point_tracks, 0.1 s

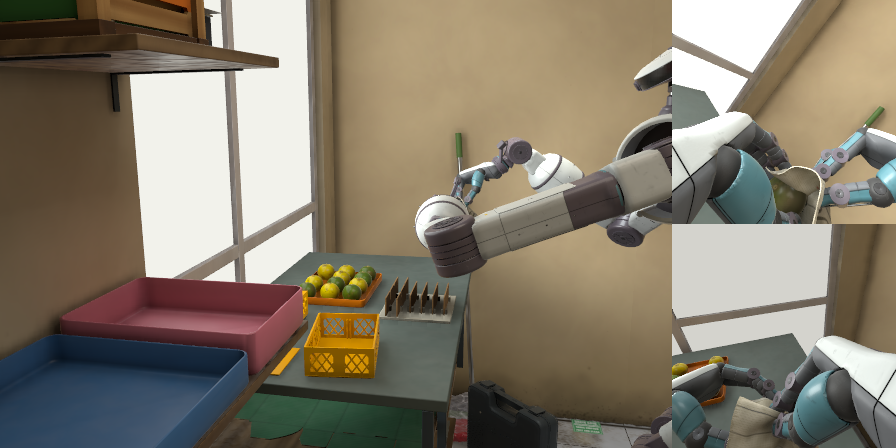R 414 -66 2067, -38 89 -24, -72 -12 68, 0, tips 21 47 154, 34 61 155, 9 63 155. L 381 -31 2047, 67 19 72, 71 13 -69, 45, tips 20 -24 153, 33 -90 154, 9 -90 154. Base. Camera 574, -2 -98 -19
0: (472.8, 171.2, 2.096)
1: (463.5, 203.3, 2.060)
2: (458.3, 202.7, 2.073)
3: (0.021, 0.047, 0.154)
4: (0.034, 0.061, 0.155)
5: (0.009, 0.063, 0.155)
10: (431.4, 205.7, 1.961)
11: (460.4, 214.7, 2.024)
12: (443.7, 212.4, 2.070)
13: (0.020, -0.024, 0.153)
14: (0.033, -0.090, 0.154)
15: (0.009, -0.090, 0.154)
base: (0.000, 0.000, 0.000)

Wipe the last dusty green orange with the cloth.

0: (470.1, 171.2, 2.102)
1: (460.8, 203.2, 2.066)
2: (455.6, 202.6, 2.080)
3: (0.023, 0.064, 0.148)
4: (0.032, 0.056, 0.153)
5: (0.009, 0.055, 0.152)
10: (431.1, 205.5, 1.961)
11: (458.2, 214.2, 2.029)
12: (445.3, 212.4, 2.064)
13: (0.023, -0.035, 0.151)
14: (0.033, -0.084, 0.153)
15: (0.009, -0.085, 0.153)
